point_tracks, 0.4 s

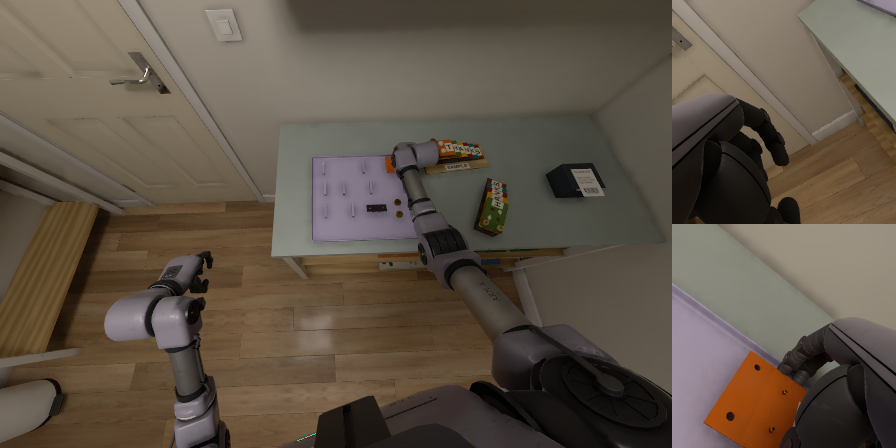R 251 -243 906, 0 34 94, -4 -94 34, 70, tips 14 5 124, 24 90 126, 5 90 125, -11 40 61, -27 37 55. L -359 142 629, 0 36 93, 15 92 -36, 15, tips 15 -25 109, 23 -67 109, 5 -43 74, -11 -40 66, -27 -38 59. Base. Head -17 69. Camera 784, 0 -36 -93
0: (405.9, 142.8, 0.793)
1: (398.6, 172.6, 0.891)
2: (395.6, 153.7, 0.922)
3: (0.014, 0.005, 0.124)
4: (0.024, 0.090, 0.126)
5: (0.005, 0.090, 0.125)
6: (-0.011, 0.040, 0.061)
7: (-0.027, 0.037, 0.055)
10: (179.5, 265.6, 0.517)
11: (206.8, 279.8, 0.623)
12: (207.6, 267.3, 0.635)
13: (0.015, -0.025, 0.109)
14: (0.023, -0.067, 0.109)
15: (0.005, -0.043, 0.074)
16: (-0.011, -0.040, 0.066)
17: (-0.027, -0.038, 0.059)
base: (0.000, 0.000, 0.000)
head: (-0.299, 1.201)

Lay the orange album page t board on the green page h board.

0: (409.6, 140.2, 0.775)
1: (401.6, 169.2, 0.875)
2: (398.6, 153.2, 0.901)
3: (0.016, 0.019, 0.125)
4: (0.024, 0.083, 0.126)
5: (0.005, 0.082, 0.125)
6: (-0.011, 0.041, 0.058)
7: (-0.027, 0.038, 0.053)
10: (179.5, 265.6, 0.517)
11: (206.8, 279.9, 0.623)
12: (207.5, 267.3, 0.635)
17: (-0.027, -0.037, 0.059)
head: (-0.296, 1.201)
